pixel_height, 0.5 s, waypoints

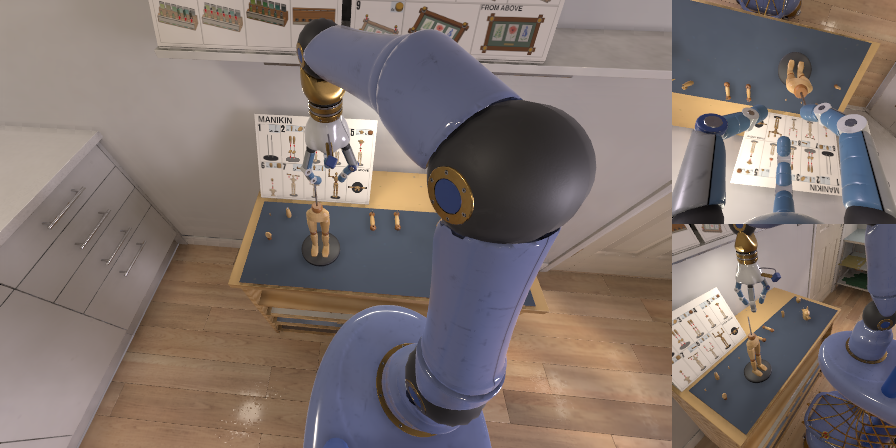R -16 422 434, 2 100 3, -91 0 41, 43, tips 0 -30 146, 26 15 147, -26 15 147. Base. Camera 789, 0 82 57, 100 0 0

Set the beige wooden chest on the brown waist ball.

R394203274499470500501t500501500i499500500m500500500
